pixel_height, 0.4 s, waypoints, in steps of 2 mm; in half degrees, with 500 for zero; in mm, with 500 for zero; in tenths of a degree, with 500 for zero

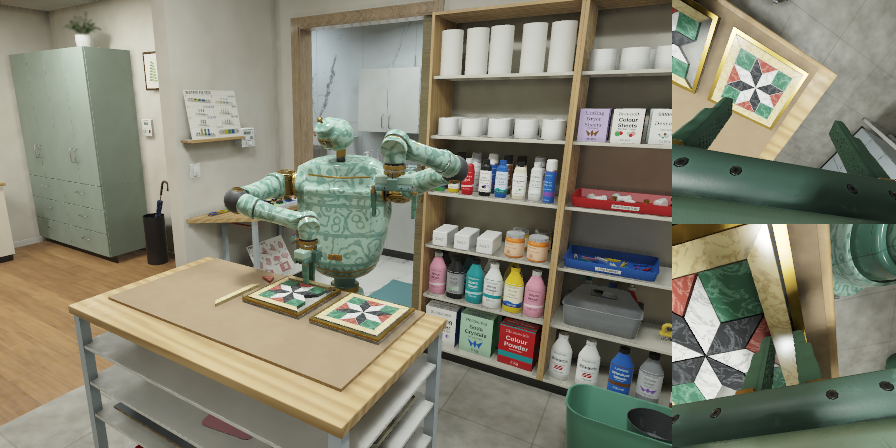R -100 627 1584, 0 100 0, 55 0 83, 22. L 177 337 1397, 0 100 0, 96 0 -28, 110. Base. Camera 1555, 0 26 97, 100 0 0

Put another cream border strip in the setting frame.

R308279463500500500492 B500500500
